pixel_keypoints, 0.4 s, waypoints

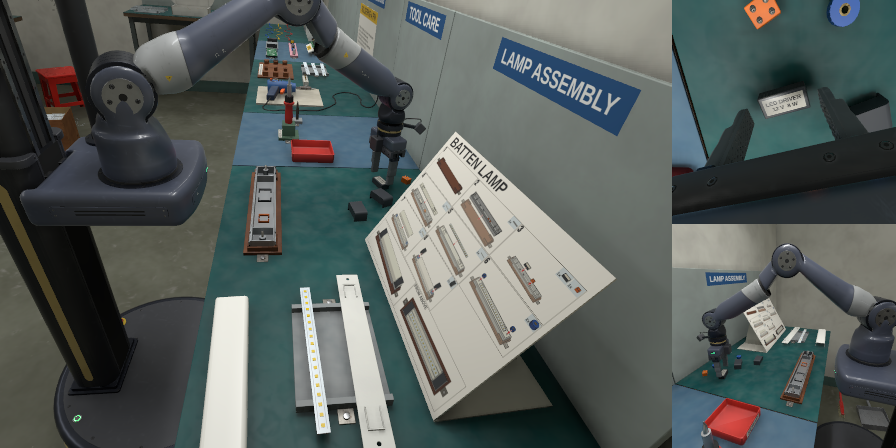R 130 -141 1083, -8 82 57, 43 54 -72, 70. Base. Camera 527, 9 -82 -57

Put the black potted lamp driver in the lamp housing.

R550373509536422509552443509 B500500500
